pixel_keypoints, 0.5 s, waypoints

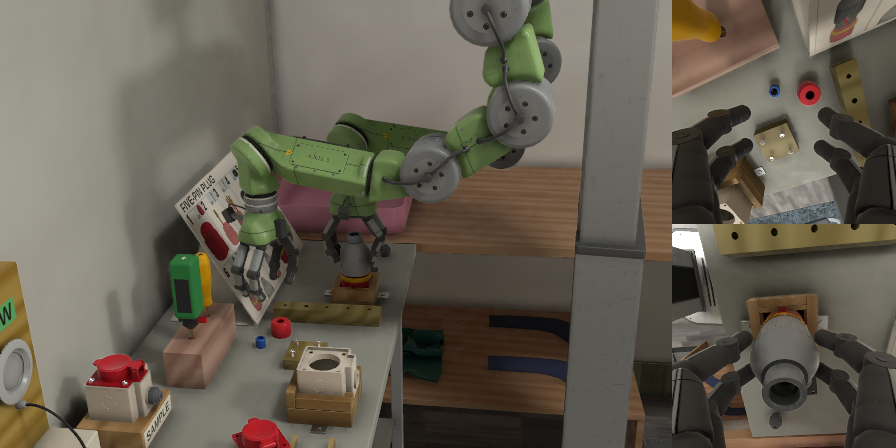R 40 62 1739, 5 92 38, -97 -5 23, 57, tips 19 -36 146, 18 36 146, -18 36 146, -18 -36 146. L -126 110 1547, 4 93 38, 58 -33 75, 62, tips 18 39 146, 18 -39 146, -18 -39 146, -18 39 146. Base. Camera 1582, -4 -93 -37

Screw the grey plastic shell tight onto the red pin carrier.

R516462499531534521504554478t499497501i500504500m500503500r500495500 L426498500446574502416601499t500500500i500499500m500499500r500501500 B500500500
